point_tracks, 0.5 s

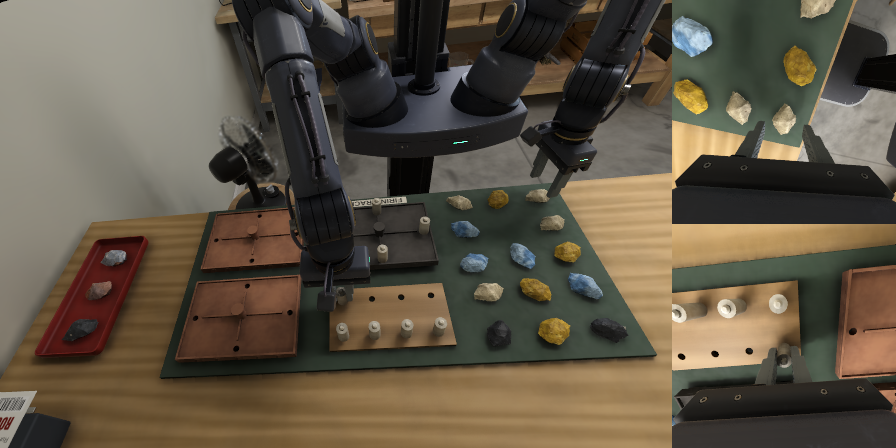R 10 132 634, 12 63 77, -99 8 8, 18. L 451 -91 731, 11 63 77, -17 -75 64, 53. Base. Camera 615, -11 -63 -77
0: (332.9, 257.9, 0.542)
1: (350.8, 292.6, 0.633)
2: (330.4, 293.9, 0.636)
10: (567.1, 134.5, 0.639)
11: (534.6, 169.7, 0.754)
12: (554.0, 192.4, 0.707)
base: (0.000, 0.000, 0.000)

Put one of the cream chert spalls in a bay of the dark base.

0: (329.6, 237.0, 0.534)
1: (343.5, 275.4, 0.626)
2: (332.6, 276.2, 0.627)
10: (567.1, 134.7, 0.638)
11: (534.7, 169.9, 0.754)
12: (554.0, 192.7, 0.707)
